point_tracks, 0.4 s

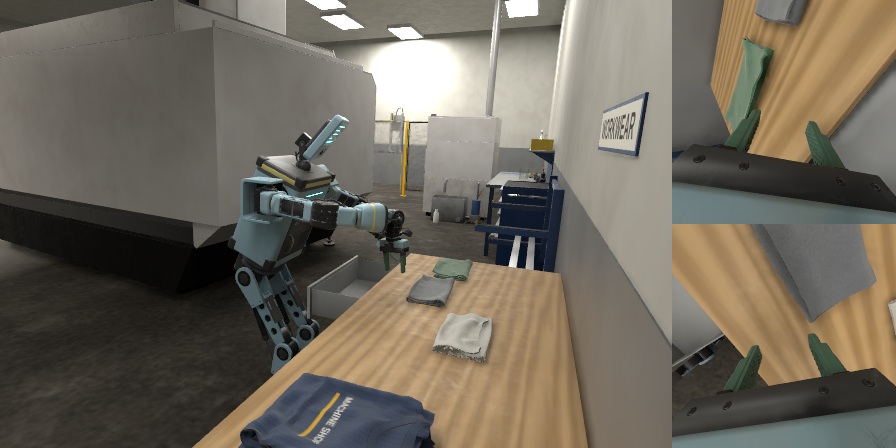R 239 181 1736, 7 98 16, 74 6 -67, 65. L 324 147 2137, 70 70 -13, -67 71 22, 64. Base. Camera 1449, 2 -98 -20
0: (392.7, 238.7, 1.716)
1: (385.4, 266.4, 1.764)
2: (403.0, 269.2, 1.707)
10: (382.7, 235.7, 2.153)
11: (394.1, 258.4, 2.146)
12: (405.9, 246.7, 2.127)
base: (0.000, 0.000, 0.000)

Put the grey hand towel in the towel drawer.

0: (396.6, 241.1, 1.707)
1: (389.9, 268.6, 1.759)
2: (406.3, 271.9, 1.695)
10: (393.0, 233.1, 2.088)
11: (399.9, 258.3, 2.087)
12: (414.3, 248.7, 2.077)
